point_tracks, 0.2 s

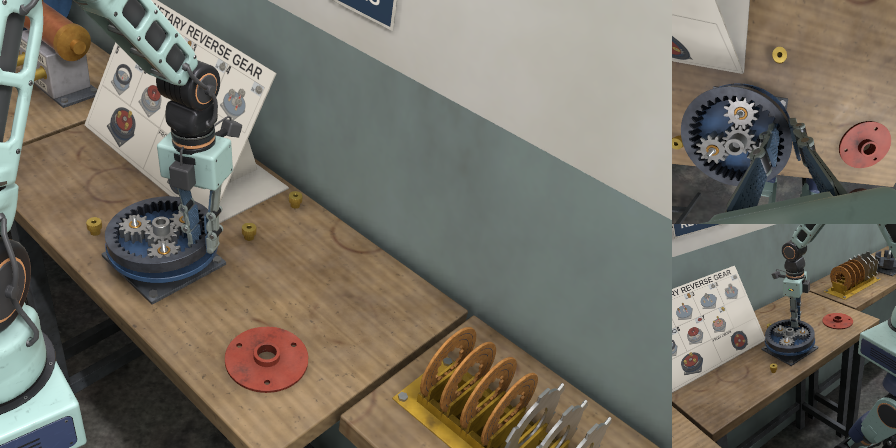R -215 20 1288, -3 78 62, 93 25 -26, 19. Base. Camera 934, 7 -77 -64
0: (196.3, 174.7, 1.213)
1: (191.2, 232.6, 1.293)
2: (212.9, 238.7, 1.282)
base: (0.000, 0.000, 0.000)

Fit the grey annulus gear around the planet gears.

0: (198.9, 176.7, 1.213)
1: (194.2, 234.4, 1.292)
2: (210.6, 239.5, 1.285)
